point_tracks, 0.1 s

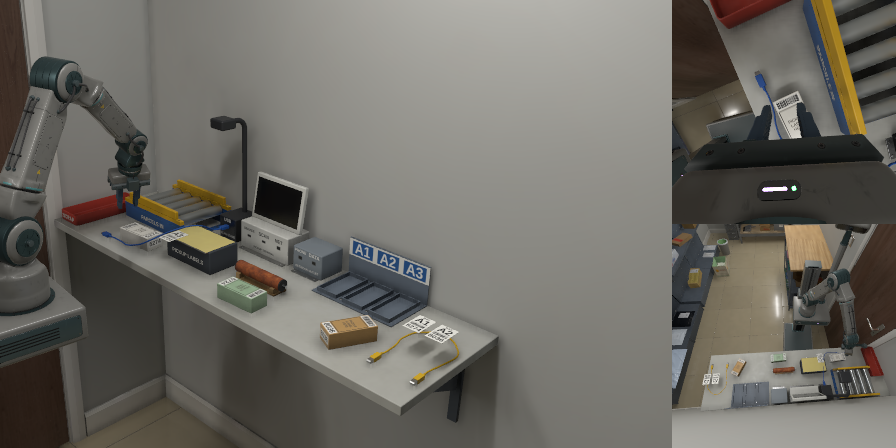R -620 -63 2167, -22 76 61, 84 -17 51, 36. Base. Camera 913, 5 -92 -38
0: (128.6, 169.2, 2.093)
1: (117.3, 203.1, 2.152)
2: (135.8, 200.3, 2.181)
base: (0.000, 0.000, 0.000)

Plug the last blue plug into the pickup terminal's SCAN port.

0: (121.7, 171.2, 2.101)
1: (108.3, 204.9, 2.155)
2: (125.8, 201.2, 2.190)
